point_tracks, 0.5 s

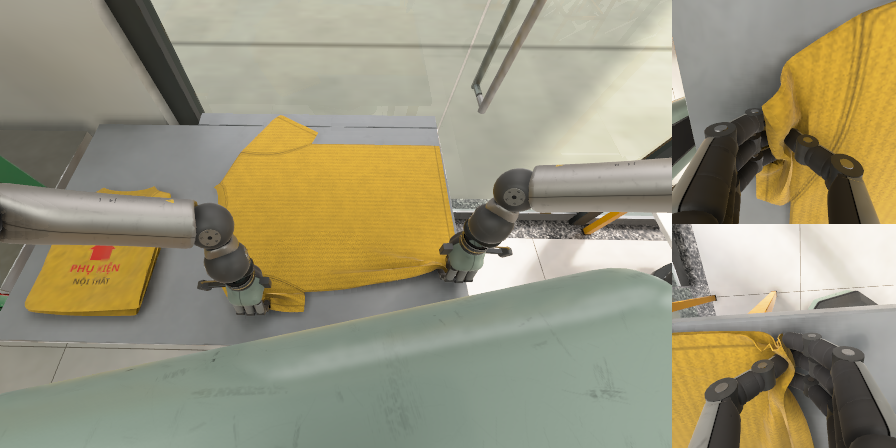R 292 113 773, 0 49 87, 0 87 -49, 1, tips 0 -5 140, 23 8 144, 0 14 146, -23 7 144. L -193 181 737, 0 49 87, 0 -87 49, 3, tips 0 9 143, 23 -10 147, 0 -13 146, -23 -10 146. Base. Head -11 62. Camera 753, 0 -47 -88
0: (466.9, 247.5, 0.669)
1: (448.2, 263.2, 0.778)
2: (449.8, 271.1, 0.768)
3: (0.000, -0.005, 0.140)
4: (0.023, 0.008, 0.144)
5: (0.000, 0.014, 0.146)
6: (-0.023, 0.007, 0.144)
10: (243.3, 280.9, 0.632)
11: (256.8, 292.2, 0.742)
12: (255.5, 301.7, 0.731)
13: (0.000, 0.009, 0.143)
14: (0.023, -0.010, 0.147)
15: (0.000, -0.013, 0.146)
16: (-0.023, -0.010, 0.146)
base: (0.000, 0.000, 0.000)
head: (-0.198, 1.082)

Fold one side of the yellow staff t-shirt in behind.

0: (466.7, 246.9, 0.670)
1: (448.2, 262.9, 0.780)
2: (449.6, 270.3, 0.770)
3: (0.000, -0.001, 0.140)
4: (0.023, 0.004, 0.144)
5: (0.000, 0.005, 0.144)
6: (-0.023, 0.005, 0.145)
10: (243.6, 281.2, 0.635)
11: (256.8, 293.1, 0.744)
12: (255.7, 301.2, 0.734)
13: (0.000, -0.001, 0.139)
14: (0.023, -0.004, 0.144)
15: (0.000, -0.005, 0.144)
16: (-0.023, -0.005, 0.144)
head: (-0.196, 1.081)
